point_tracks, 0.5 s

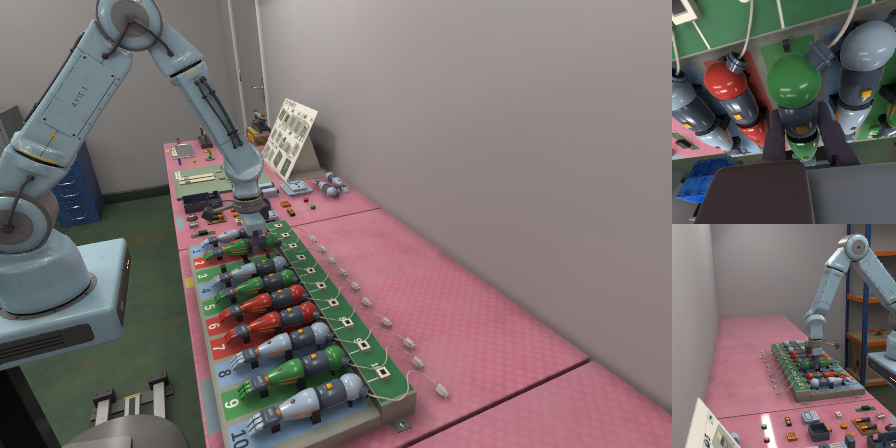R -201 44 936, 1 91 42, 40 38 -83, 31. Base. Camera 492, -3 -90 -44
0: (246.2, 194.8, 0.885)
1: (249.3, 237.1, 0.957)
2: (253.9, 246.0, 0.915)
base: (0.000, 0.000, 0.000)

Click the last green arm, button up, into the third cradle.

0: (247.4, 206.7, 0.898)
1: (252.0, 250.1, 0.958)
2: (253.9, 253.8, 0.941)
